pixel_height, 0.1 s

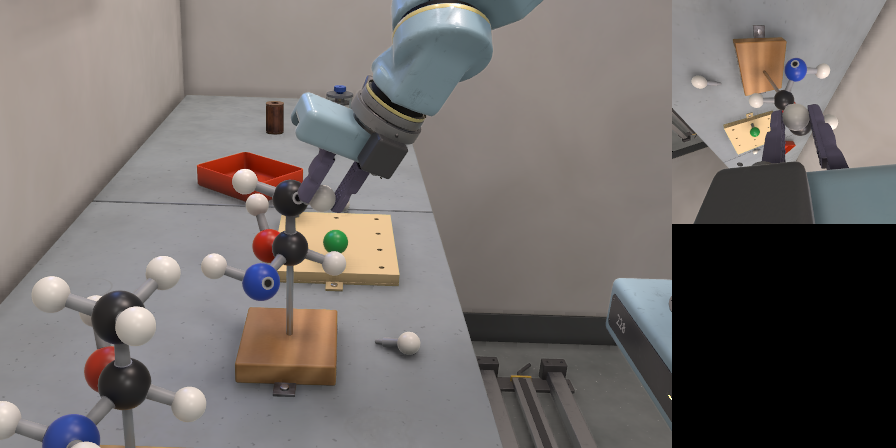R 7 258 713, -46 88 15, -86 -40 -31, 24. Base. Camera 475, 1 37 93, 100 -3 0

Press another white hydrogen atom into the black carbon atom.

R334196217500500500476 B500500500
